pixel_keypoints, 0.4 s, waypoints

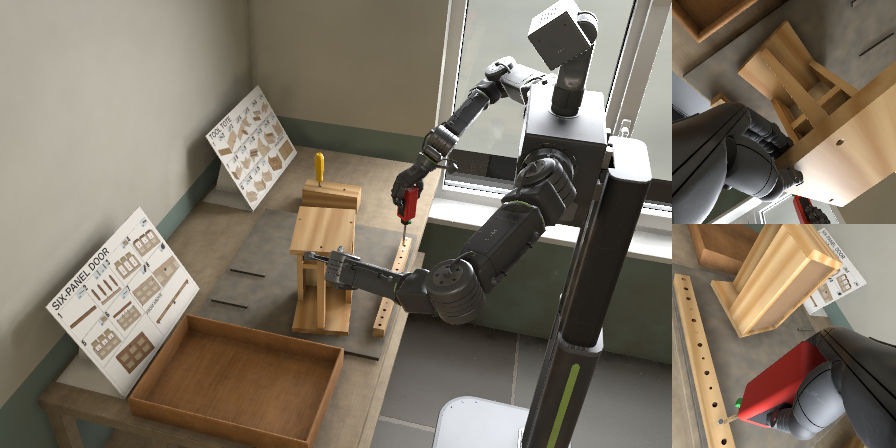R 209 -61 1952, -3 83 56, -92 19 -34, 36, tips 6 16 103, 15 62 105, 4 66 106, -13 58 102, -24 60 92. L 12 73 1660, 8 -58 81, 2 -81 -58, 9, tips 13 -27 104, 20 -49 106, 6 -49 105, -9 -36 47, -18 -35 42. Base. Camera 2134, 2 -81 -58

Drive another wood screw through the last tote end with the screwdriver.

R575418504576470502564473505t508546477i502471489m500482494r503492498l500500500 L500590500504538502504548498t508454465i493533479m497526483r500500500l501501501 B500500500
